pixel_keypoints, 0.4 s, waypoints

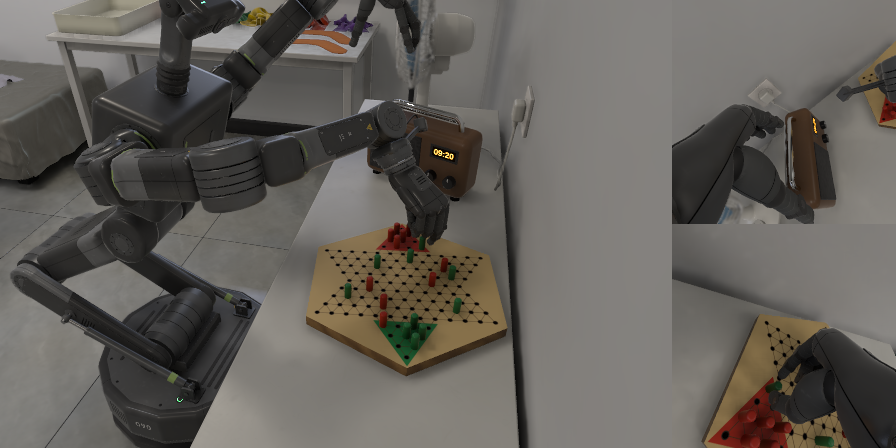R 165 21 973, 0 82 57, 74 39 -55, 8, tips 15 30 124, 15 63 125, 6 44 74, -10 40 66, -21 39 60. L 92 -360 1033, 0 82 57, -96 -17 24, 96, tips 15 12 123, 21 -106 124, 4 -106 125, -13 -107 122, -28 -104 102. Base. Camera 625, 0 -82 -57

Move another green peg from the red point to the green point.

R592437504581516502590522507t500506500i501493500m500500500r500500500l500500500 L548138500517227500573234500 B500500500
